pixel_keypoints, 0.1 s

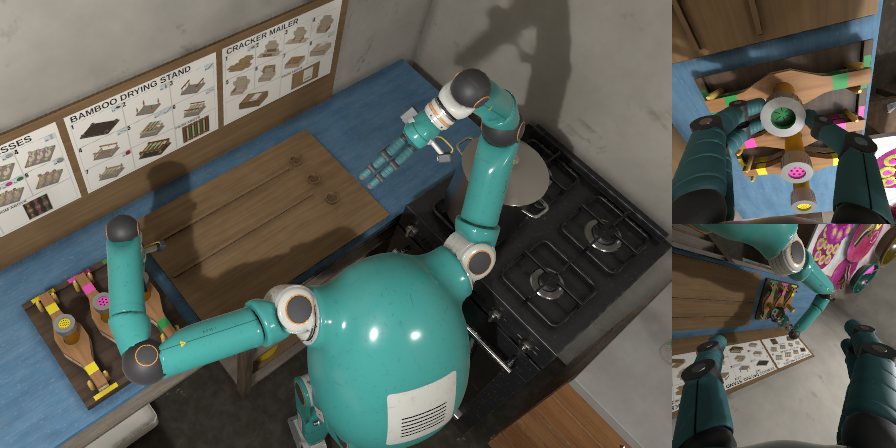R 80 -115 1247, -71 57 42, -22 38 -90, 126, tips 0 -75 146, 12 74 147, -12 74 147. L -495 139 1577, -12 53 84, 43 79 -44, 38, tips 0 29 145, 12 -27 146, -12 -27 146. Base. Camera 1600, 13 -54 -83

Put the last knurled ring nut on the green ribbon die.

R584355500544396500532429500i500500500m500500500 L296547502306592504300571500t500477493i500517496m500516496 B500500500
